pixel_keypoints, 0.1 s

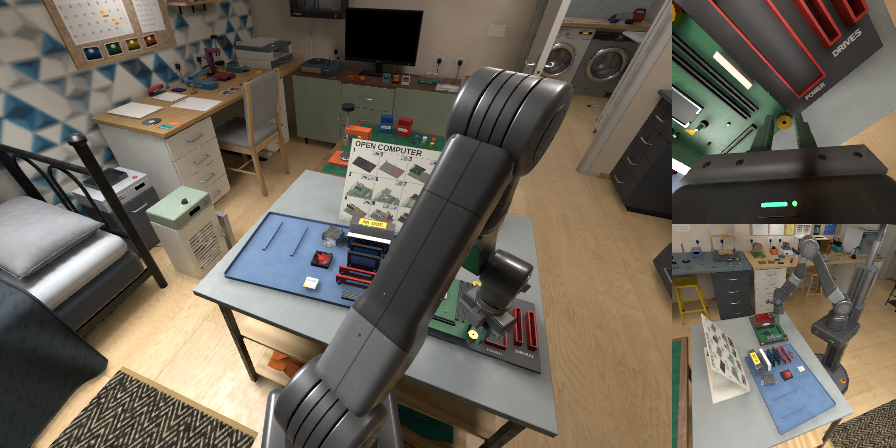R 341 270 750, 0 76 65, 49 57 -66, 28. Base. Camera 744, 0 -76 -65

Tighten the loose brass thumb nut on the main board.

R652620499632657488639666512 B500500500
